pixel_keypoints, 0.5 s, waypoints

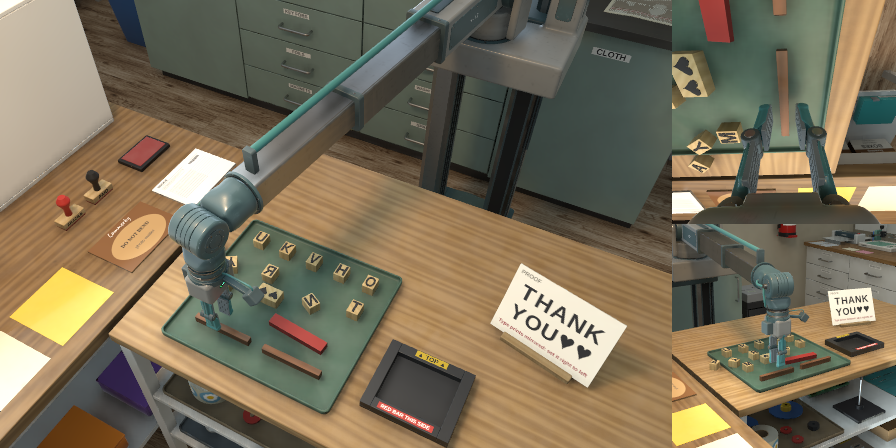R -214 166 1126, 0 68 73, -47 65 -60, 26. Camera 997, 0 -68 -73

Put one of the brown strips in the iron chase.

R375585516
